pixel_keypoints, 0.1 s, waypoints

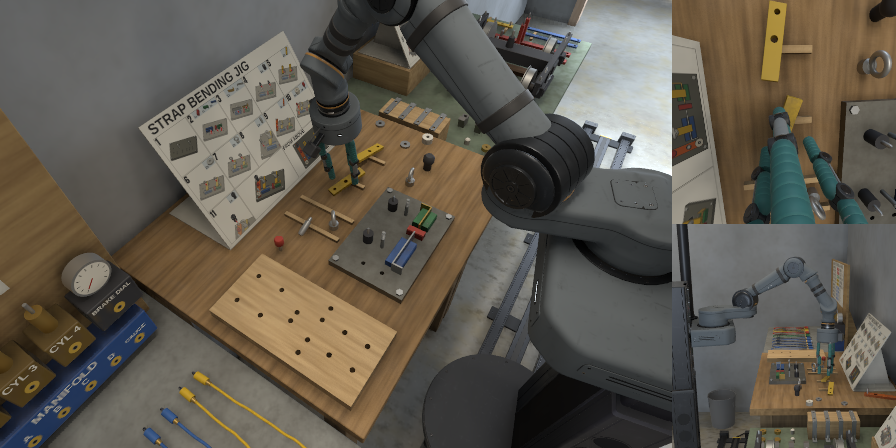R 22 -124 995, 13 54 83, 98 -19 -3, 51. Base. Camera 741, -2 -63 -77

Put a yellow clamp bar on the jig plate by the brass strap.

R502368504 B500500500
